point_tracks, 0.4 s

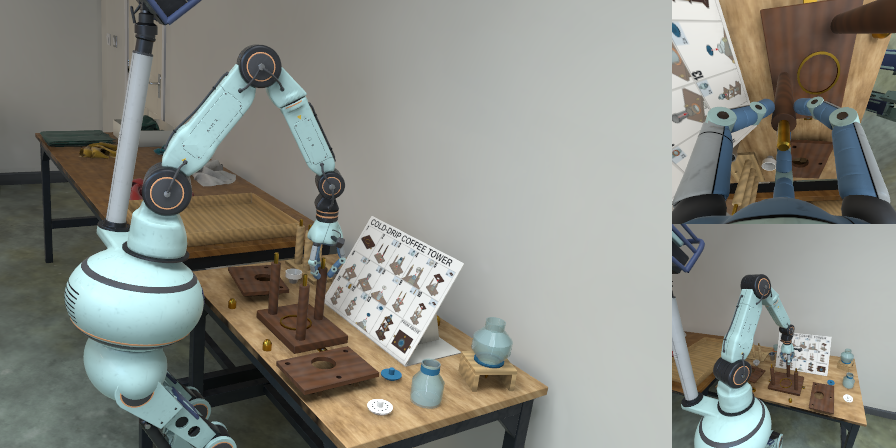R -37 130 1830, -8 95 30, -99 -10 5, 27, tips 0 -21 147, 19 11 147, -20 11 147. Base. Camera 839, 9 -95 -30
0: (324.9, 229.0, 1.794)
1: (330.1, 271.6, 1.828)
2: (312.9, 269.7, 1.831)
3: (0.000, -0.021, 0.147)
4: (0.019, 0.011, 0.147)
5: (-0.020, 0.011, 0.147)
base: (0.000, 0.000, 0.000)

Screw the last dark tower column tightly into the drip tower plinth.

0: (324.9, 229.0, 1.795)
1: (325.4, 271.9, 1.825)
2: (317.5, 269.5, 1.836)
3: (0.000, 0.004, 0.133)
4: (-0.012, -0.007, 0.125)
5: (0.011, -0.006, 0.126)
